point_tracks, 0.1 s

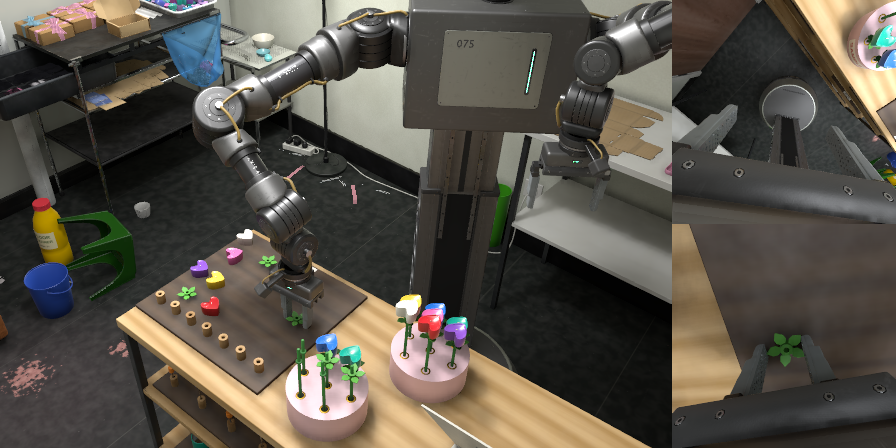R -84 203 1418, 0 80 60, -82 -34 45, 42. L 439 -42 1263, 0 80 60, -100 -5 6, 110. Camera 1043, 0 -80 -60
0: (294.6, 274.8, 1.346)
1: (308.0, 322.1, 1.404)
2: (285.3, 310.4, 1.432)
10: (575.1, 147.5, 1.190)
11: (527.2, 199.7, 1.266)
12: (595.3, 202.8, 1.259)

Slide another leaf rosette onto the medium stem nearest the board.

0: (294.0, 261.0, 1.318)
1: (307.0, 309.7, 1.376)
2: (285.2, 298.4, 1.404)
10: (575.3, 147.4, 1.191)
11: (527.3, 199.6, 1.266)
12: (595.4, 202.7, 1.259)
